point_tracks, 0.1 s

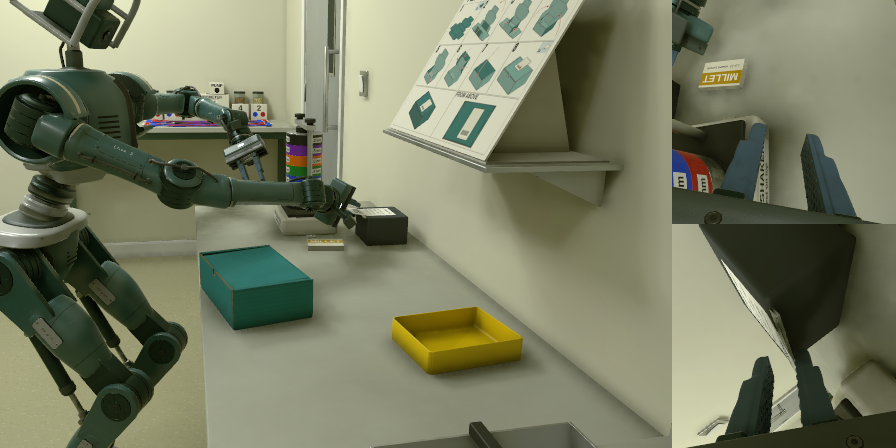R 44 -40 1619, 48 14 87, -46 88 11, 19. L -219 -118 1689, 33 84 -43, -90 41 11, 30. Base. Camera 464, 2 -97 -26
0: (329.2, 199.8, 1.515)
1: (355.3, 201.1, 1.617)
2: (348.4, 214.3, 1.621)
10: (242.1, 144.4, 1.741)
11: (245.7, 183.3, 1.692)
12: (262.1, 175.5, 1.686)
base: (0.000, 0.000, 0.000)

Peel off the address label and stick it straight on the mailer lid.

0: (329.2, 199.9, 1.515)
1: (355.1, 201.6, 1.617)
2: (348.7, 213.9, 1.621)
